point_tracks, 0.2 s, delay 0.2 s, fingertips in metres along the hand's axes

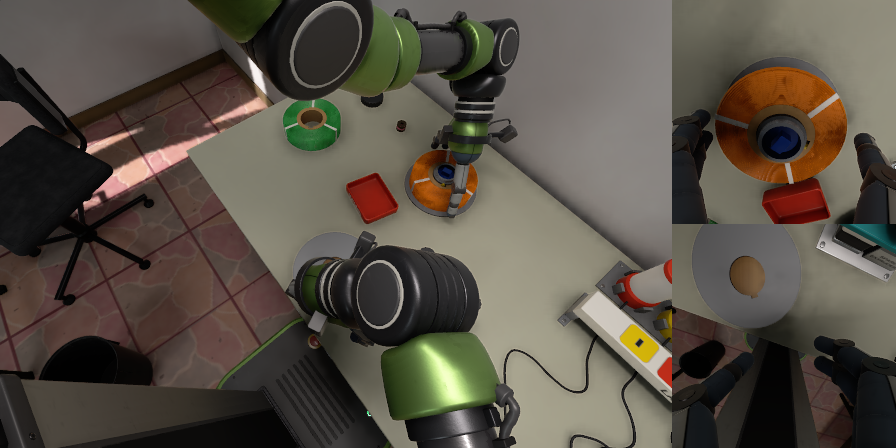R -2 130 474, 0 46 89, 90 39 -20, 62, tips 0 -40 146, 12 39 147, -12 39 147. L 218 -96 663, 0 46 89, -1 89 -46, 126, tips 0 82 142, 12 -80 143, -12 -80 143. Base. Camera 588, -1 -46 -89
0: (332.4, 291.8, 0.367)
1: (307.9, 302.2, 0.482)
2: (359.6, 327.8, 0.465)
3 thumb: (0.000, -0.040, 0.146)
4 index: (0.012, 0.039, 0.147)
5 middle: (-0.012, 0.039, 0.147)
10: (466.2, 132.8, 0.556)
11: (450.3, 206.8, 0.629)
12: (440.1, 146.1, 0.696)
13 thumb: (0.000, 0.082, 0.142)
14 index: (0.012, -0.080, 0.143)
15 middle: (-0.012, -0.080, 0.143)
base: (0.000, 0.000, 0.000)

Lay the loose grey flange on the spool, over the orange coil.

0: (332.1, 292.0, 0.367)
1: (307.5, 302.3, 0.482)
2: (359.6, 328.0, 0.465)
3 thumb: (0.000, -0.041, 0.145)
10: (472.4, 117.8, 0.525)
11: (455.7, 197.4, 0.599)
12: (444.5, 134.9, 0.665)
13 thumb: (0.000, 0.082, 0.141)
